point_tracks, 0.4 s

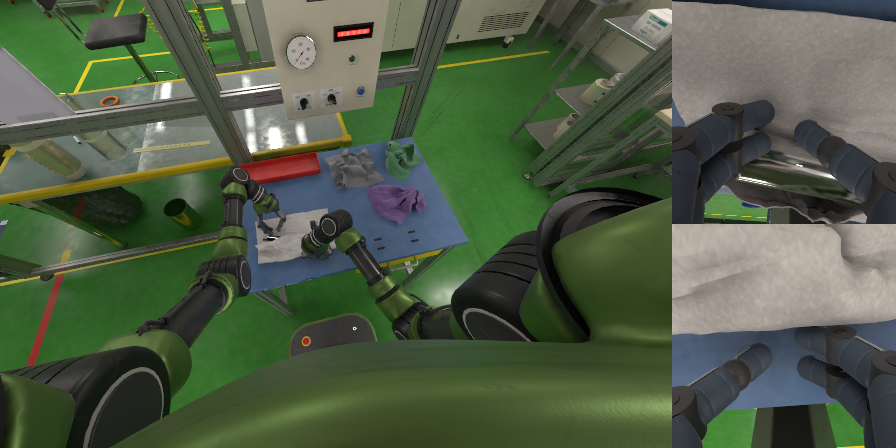R -67 119 849, 0 47 88, 97 -21 11, 14, tips 0 -16 146, 12 15 147, -12 15 147. L -241 20 901, 9 78 61, 97 -20 11, 13, tips 0 15 145, 12 -14 146, -12 -15 147. Base. Camera 1634, 0 -47 -88
0: (314.0, 242.3, 0.743)
1: (312.1, 256.3, 0.847)
2: (321.2, 254.2, 0.851)
3: (0.000, -0.016, 0.146)
4: (0.012, 0.015, 0.147)
5: (-0.012, 0.015, 0.147)
10: (264.7, 202.2, 0.827)
11: (277.5, 227.2, 0.903)
12: (269.0, 228.9, 0.899)
13: (0.000, 0.015, 0.145)
14: (0.012, -0.014, 0.146)
15: (-0.012, -0.015, 0.147)
base: (0.000, 0.000, 0.000)

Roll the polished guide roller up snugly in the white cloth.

0: (313.9, 242.3, 0.743)
1: (312.1, 256.3, 0.847)
2: (321.3, 254.2, 0.851)
10: (264.6, 205.2, 0.821)
11: (277.5, 230.0, 0.897)
12: (268.9, 231.8, 0.893)
13: (0.000, 0.016, 0.146)
14: (0.012, -0.015, 0.146)
15: (-0.012, -0.016, 0.147)
